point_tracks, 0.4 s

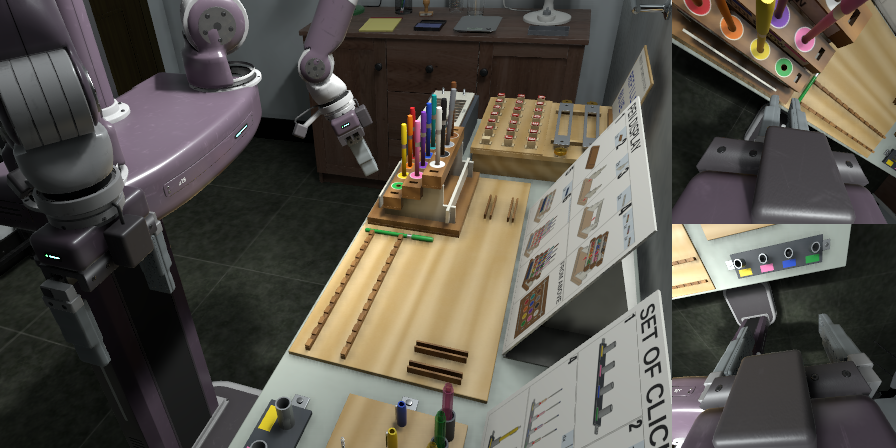R -206 89 547, 7 82 56, -35 55 -76, 94. L 66 -117 1109, 46 80 38, 2 41 -91, 16. Base. Camera 1459, -8 -82 -56
0: (88.1, 211.4, 0.479)
1: (161.5, 276.8, 0.590)
2: (87.7, 354.4, 0.503)
10: (340.7, 112.7, 1.064)
11: (368.7, 167.9, 1.093)
12: (367.3, 162.3, 1.125)
base: (0.000, 0.000, 0.000)

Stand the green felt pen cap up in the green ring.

0: (87.9, 211.6, 0.479)
1: (161.5, 276.8, 0.590)
2: (87.8, 354.5, 0.504)
10: (344.1, 119.5, 1.037)
11: (366.7, 177.4, 1.076)
12: (368.0, 169.3, 1.106)
